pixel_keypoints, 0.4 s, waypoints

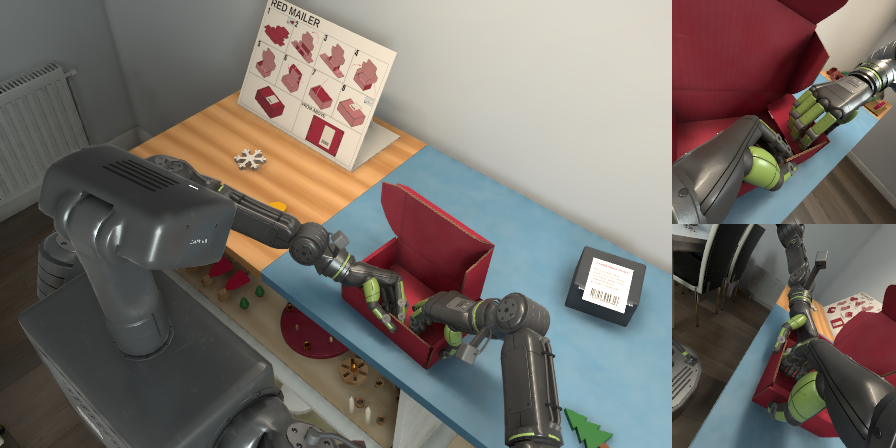R 169 209 1160, -18 64 75, -67 -64 38, 46, tips 15 13 124, 21 73 125, 4 74 125, -12 74 122, -28 74 109. L 115 185 1194, 35 92 -17, -89 26 -39, 0, tips 18 -34 124, 21 -47 124, 4 -46 124, -12 -45 120, -27 -49 109. Base. Camera 1893, 0 -70 -72

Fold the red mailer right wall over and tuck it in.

R610611526606697506581665511t501501500i500494500m500500500r500494499l500492500 L536563504554655502565649504t500472488i498514494m501506497r500501499l500500500 B500500500
